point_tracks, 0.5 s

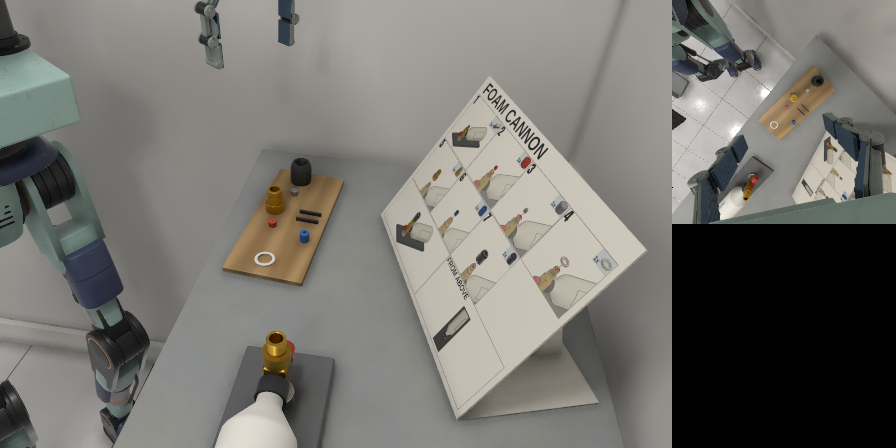R -119 -249 809, -4 79 62, 69 -42 59, 118. Camera 620, 4 -79 -61
0: (246.9, -43.6, 0.735)
1: (211.6, 59.7, 0.768)
2: (287.0, 36.2, 0.850)

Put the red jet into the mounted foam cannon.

0: (261.9, 42.1, 0.791)
1: (250.1, 125.4, 0.849)
2: (279.0, 114.8, 0.879)
